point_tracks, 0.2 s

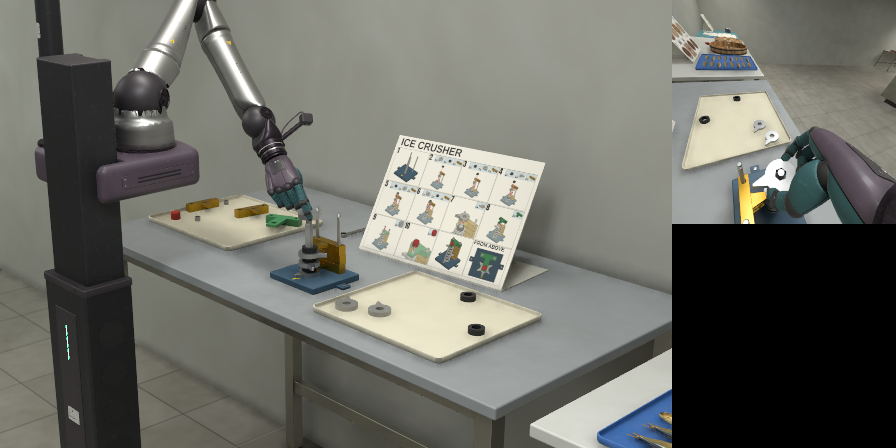R -61 -28 2269, 45 84 29, 5 30 -95, 26, tips 15 18 124, 15 74 125, 6 45 63, -10 43 56, -22 42 51. Base. Camera 813, 0 -95 -30
0: (281.7, 163.4, 2.234)
1: (306.9, 207.1, 2.291)
2: (307.4, 213.2, 2.247)
3: (0.015, 0.018, 0.124)
4: (0.015, 0.074, 0.125)
5: (0.006, 0.045, 0.063)
6: (-0.010, 0.043, 0.056)
7: (-0.022, 0.042, 0.051)
base: (0.000, 0.000, 0.000)

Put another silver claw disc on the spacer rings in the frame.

0: (281.4, 169.9, 2.238)
1: (306.7, 214.3, 2.287)
2: (307.1, 218.5, 2.257)
3: (0.016, 0.035, 0.121)
4: (0.017, 0.058, 0.122)
6: (-0.011, 0.044, 0.055)
